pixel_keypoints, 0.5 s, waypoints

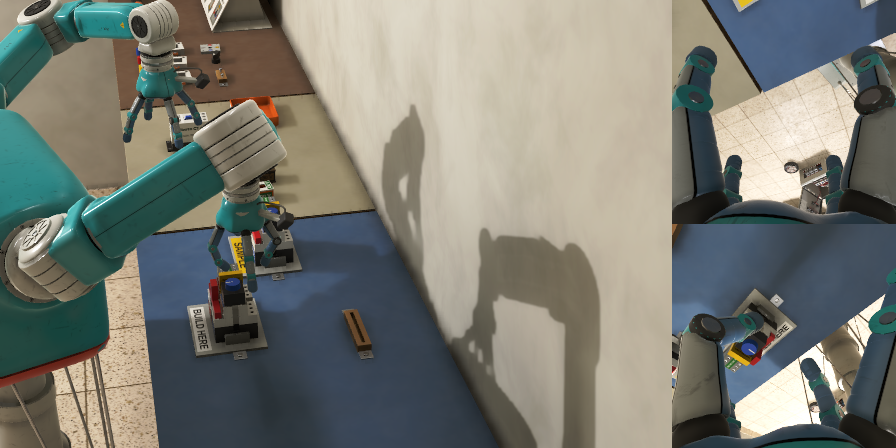R -151 63 1766, 0 87 50, -98 10 -17, 50, tips 0 -32 123, 96 0 109, 0 31 123, -90 0 114. L -332 -184 2045, 0 86 50, 53 43 -73, 126, tips 0 73 123, 73 0 123, 0 -73 123, -73 0 123. Base. Camera 1162, 0 -86 -50

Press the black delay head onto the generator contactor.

done
